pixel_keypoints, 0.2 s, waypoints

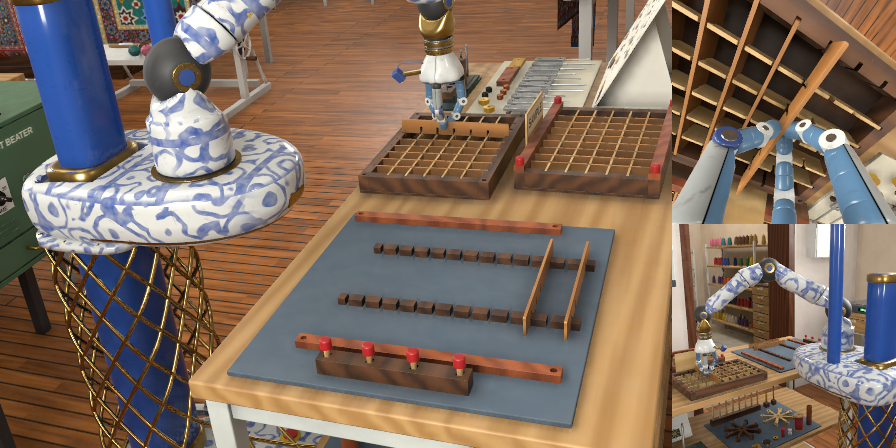R 231 -217 1768, 14 90 42, 38 -44 81, 0, tips 0 -11 146, 6 3 145, -5 3 146. Base. Camera 671, -12 -89 -44

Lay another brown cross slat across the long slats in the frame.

R602264499605350497609343500t500514493i483490488m517490487
